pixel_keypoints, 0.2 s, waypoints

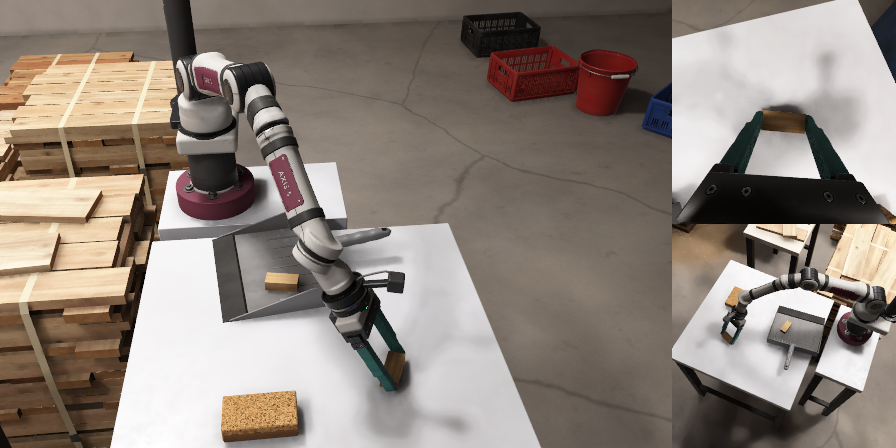R 90 226 1006, 48 78 41, -28 57 -77, 59. Camera 801, 0 -80 -60

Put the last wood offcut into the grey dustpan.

R520614491559674488550722495
